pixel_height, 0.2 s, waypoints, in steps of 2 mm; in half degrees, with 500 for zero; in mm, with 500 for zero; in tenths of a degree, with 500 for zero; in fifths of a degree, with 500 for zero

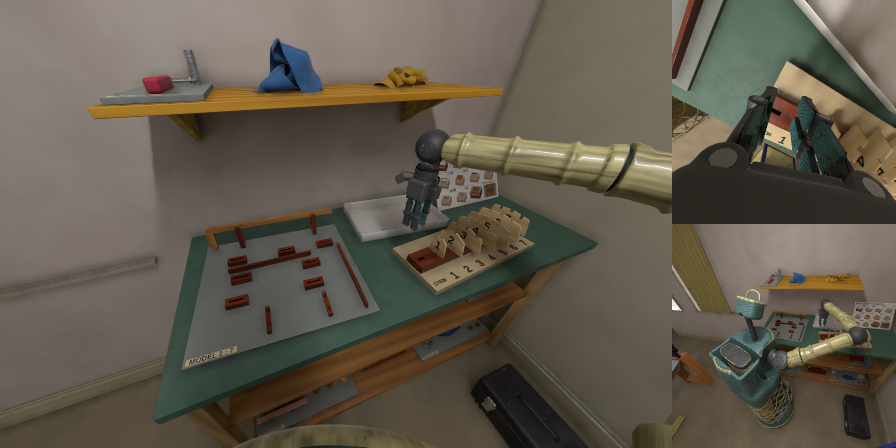R 251 407 591, 0 100 0, 78 0 63, 30. Base. Head 1 36. Camera 1484, 0 58 81, 100 0 0

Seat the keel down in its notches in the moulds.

R396217539500486500506 B500500500 E500500
